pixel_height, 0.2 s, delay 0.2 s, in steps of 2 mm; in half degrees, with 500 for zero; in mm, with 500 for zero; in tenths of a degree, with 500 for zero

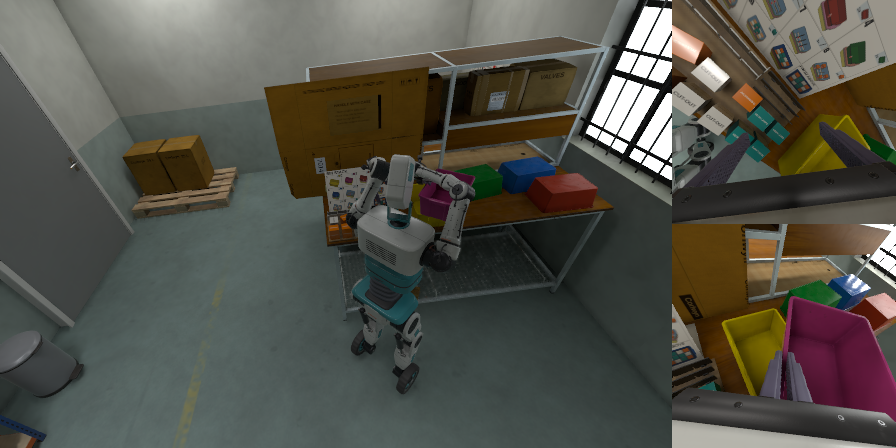R 444 986 1477, 45 71 54, 84 -13 -52, 9. L 189 1063 1532, 23 94 25, 46 -33 82, 128. Base. Camera 2202, -6 64 76, 100 9 0

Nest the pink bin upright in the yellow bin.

R416177607501448499491 L382191570 B500500500
